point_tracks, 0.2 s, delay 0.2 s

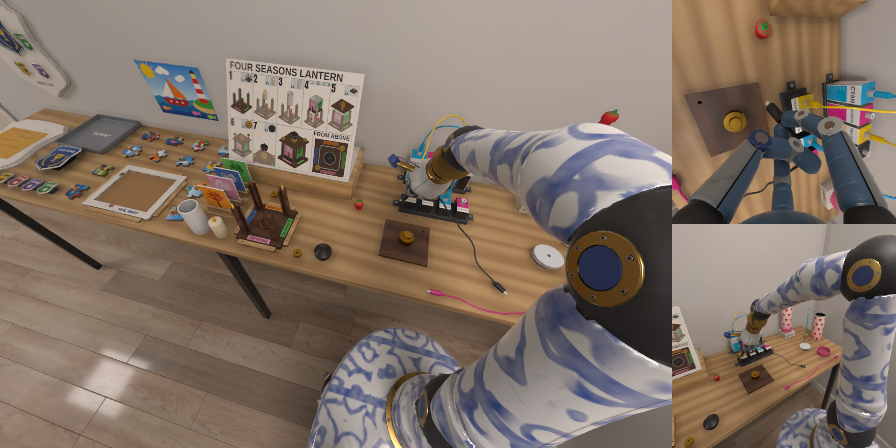R 200 -85 668, -8 16 98, 80 -58 15, 14, tips 0 29 102, 8 1 143, -8 1 143. Base. Camera 630, 0 -61 -79
0: (431.3, 175.2, 0.550)
1: (406.0, 194.4, 0.665)
2: (415.7, 187.1, 0.670)
3: (0.000, 0.029, 0.102)
4: (0.008, 0.001, 0.143)
5: (-0.008, 0.001, 0.143)
base: (0.000, 0.000, 0.000)

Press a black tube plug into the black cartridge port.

0: (438.3, 169.1, 0.576)
1: (425.6, 183.0, 0.695)
2: (429.6, 176.8, 0.694)
4: (-0.005, 0.000, 0.137)
5: (0.004, 0.000, 0.136)
